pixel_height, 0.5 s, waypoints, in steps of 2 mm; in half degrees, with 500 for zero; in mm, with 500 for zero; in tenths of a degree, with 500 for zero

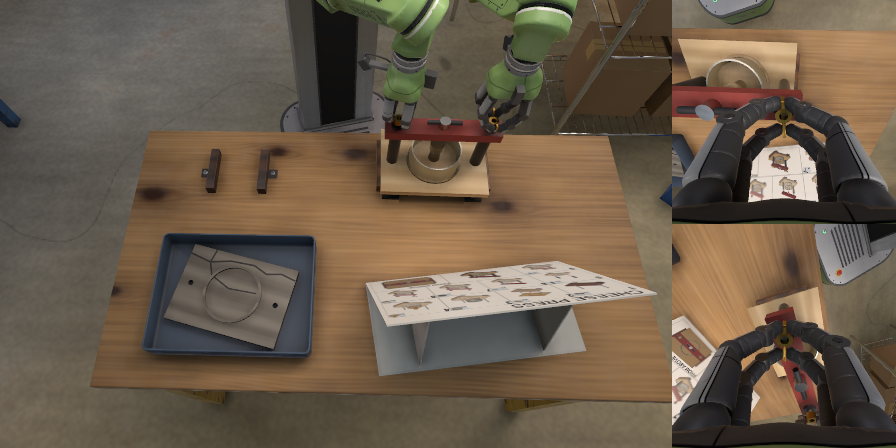R 115 761 592, 0 100 0, 31 0 95, 1, tips 18 -7 147, 18 9 147, -18 9 147, -18 -8 147. L 305 763 583, 0 100 0, 100 0 -4, 0, tips 18 7 147, 18 -10 147, -18 -8 147, -18 9 147. Base. Camera 1790, -2 91 42, 100 2 0

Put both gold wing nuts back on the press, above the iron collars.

R399110523499502500518t500490500i500508499m500509500r500491500 L497113522499500501519t500511500i500492499m500491500r500511500 B500500500
